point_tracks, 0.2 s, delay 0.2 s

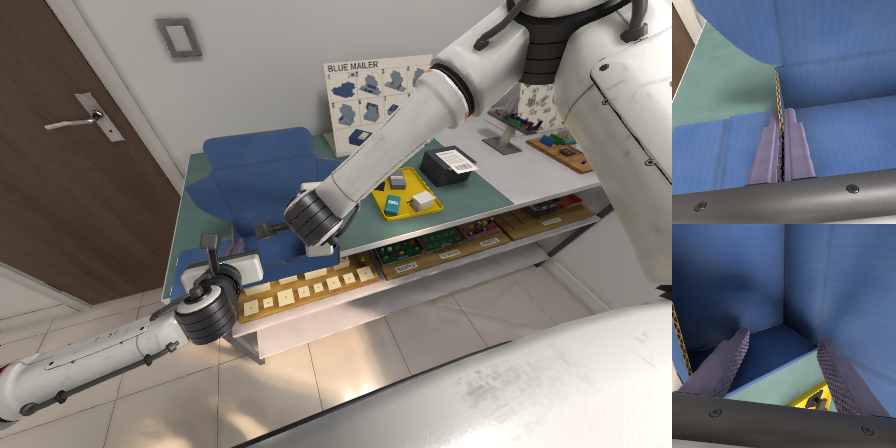R -39 -9 552, -4 0 100, -8 -100 -1, 79. L -242 50 553, -24 -29 92, 96 -21 18, 3. Base. Head -17 49. Camera 1325, 0 -66 -75
0: (317.0, 218.6, 0.432)
1: (320.6, 239.4, 0.552)
2: (317.3, 199.4, 0.552)
10: (227.1, 266.2, 0.442)
11: (241.7, 242.2, 0.555)
12: (232.2, 244.3, 0.551)
base: (0.000, 0.000, 0.000)
head: (-0.302, 0.849)

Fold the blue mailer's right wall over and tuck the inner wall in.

0: (323.5, 218.1, 0.436)
1: (326.9, 238.8, 0.556)
2: (322.1, 199.2, 0.555)
10: (218.9, 267.9, 0.439)
11: (234.8, 243.6, 0.552)
12: (226.2, 245.5, 0.549)
head: (-0.300, 0.849)
